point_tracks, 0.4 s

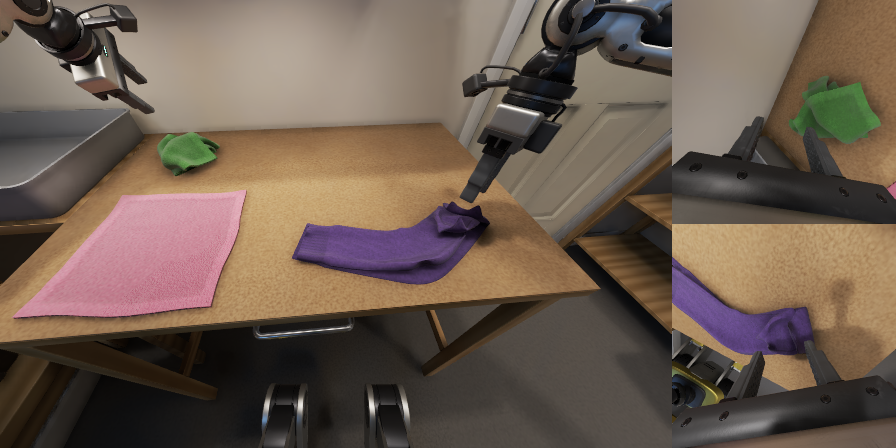R 230 -58 366, -17 78 60, 71 -33 63, 55. L -409 -275 472, -7 2 100, 25 97 -1, 55. Base. Head 0 47. Camera 423, 0 -68 -73
0: (525.4, 107.6, 0.294)
1: (467.8, 193.3, 0.342)
2: (482.2, 182.8, 0.390)
10: (79.7, 46.2, 0.352)
11: (145.3, 109.6, 0.471)
12: (136.4, 75.2, 0.472)
base: (0.000, 0.000, 0.000)
head: (0.000, 0.820)

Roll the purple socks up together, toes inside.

0: (511.6, 127.7, 0.321)
1: (459.0, 205.6, 0.367)
2: (475.7, 192.4, 0.420)
10: (79.8, 46.2, 0.352)
11: (145.3, 109.6, 0.471)
12: (136.4, 75.2, 0.472)
